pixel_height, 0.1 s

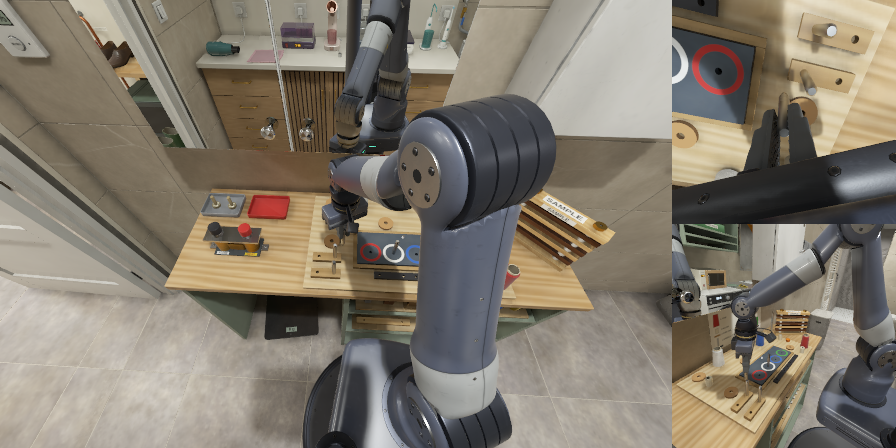R 22 590 410, -1 100 0, -89 -1 -45, 11. Base. Camera 718, 0 80 60, 100 0 0

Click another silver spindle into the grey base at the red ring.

R358235118500500500489 B500500500
